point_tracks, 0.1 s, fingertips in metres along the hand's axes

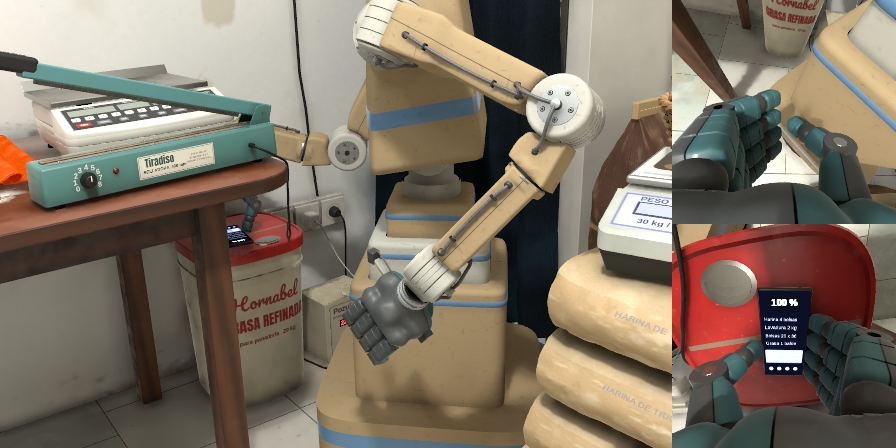R -279 6 1986, 5 94 34, -91 19 -37, 64, tips 0 -45 180, 43 45 183, 14 45 183, -14 45 183, -43 45 183. L 81 210 1445, -29 49 82, 79 -36 49, 7, tips 0 18 180, 43 -15 183, 14 -15 183, -14 -15 183, -43 -15 183. Camera 1120, -5 -94 -33
0: (224.9, 182.0, 1.945)
1: (244.6, 222.4, 2.001)
2: (214.2, 228.3, 1.971)
3 thumb: (0.000, -0.045, 0.180)
4 index: (0.043, 0.045, 0.183)
5 middle: (0.014, 0.045, 0.183)
6 ring: (-0.014, 0.045, 0.183)
7 little: (-0.043, 0.045, 0.183)
10: (399.1, 307.3, 1.346)
11: (382.2, 328.8, 1.452)
12: (371.5, 334.9, 1.439)
13 thumb: (0.000, 0.018, 0.180)
14 index: (0.043, -0.015, 0.183)
15 middle: (0.014, -0.015, 0.183)
16 ring: (-0.014, -0.015, 0.183)
17 little: (-0.043, -0.015, 0.183)

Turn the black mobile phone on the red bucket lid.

0: (224.8, 182.4, 1.943)
1: (245.5, 223.1, 1.997)
2: (213.5, 228.5, 1.971)
3 thumb: (0.000, -0.049, 0.180)
10: (399.1, 307.3, 1.346)
11: (382.3, 328.8, 1.452)
12: (371.3, 335.0, 1.438)
14 index: (0.043, -0.015, 0.184)
15 middle: (0.014, -0.015, 0.184)
16 ring: (-0.014, -0.015, 0.184)
17 little: (-0.043, -0.015, 0.184)
